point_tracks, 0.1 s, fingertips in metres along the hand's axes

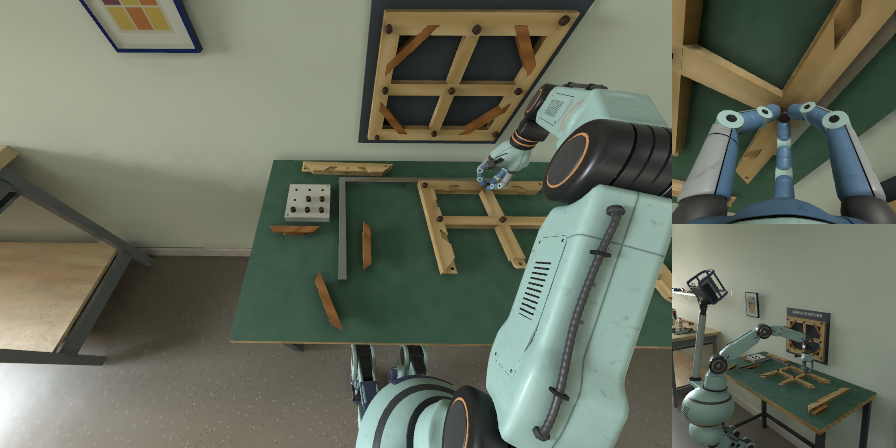R 486 -129 713, 0 55 83, 1 -83 55, 11, tips 0 -13 146, 12 7 145, -11 6 146. Base. Camera 560, 0 -55 -83
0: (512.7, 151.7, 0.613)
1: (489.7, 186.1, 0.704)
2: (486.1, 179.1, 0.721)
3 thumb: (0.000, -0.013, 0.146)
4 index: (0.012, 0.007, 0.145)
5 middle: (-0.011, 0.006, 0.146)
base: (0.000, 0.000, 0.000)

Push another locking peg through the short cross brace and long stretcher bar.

0: (512.3, 152.2, 0.614)
1: (488.7, 185.3, 0.709)
2: (486.4, 180.7, 0.720)
3 thumb: (0.000, -0.012, 0.145)
4 index: (0.011, 0.006, 0.144)
5 middle: (-0.010, 0.006, 0.145)
